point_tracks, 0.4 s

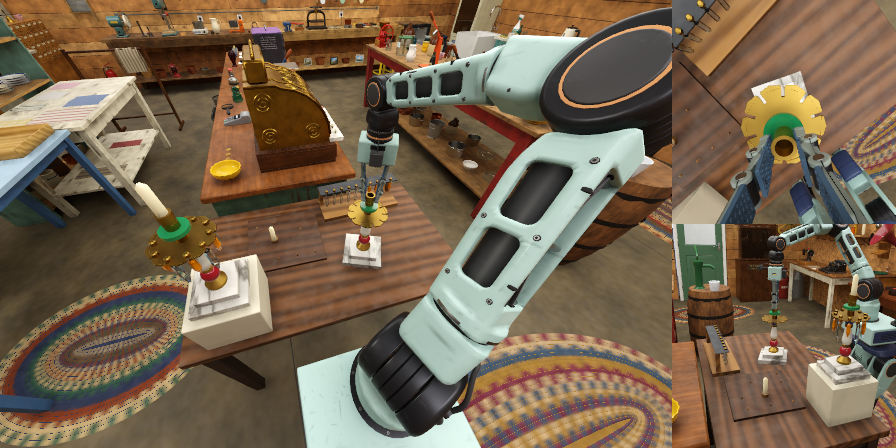R 105 -89 680, 0 68 73, 98 14 -13, 27. Base. Camera 1523, 0 -67 -74
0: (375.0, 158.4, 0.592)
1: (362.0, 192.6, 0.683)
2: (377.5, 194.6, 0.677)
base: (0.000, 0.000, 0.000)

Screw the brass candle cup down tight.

0: (374.7, 158.9, 0.592)
1: (366.5, 190.3, 0.693)
2: (373.0, 198.0, 0.668)
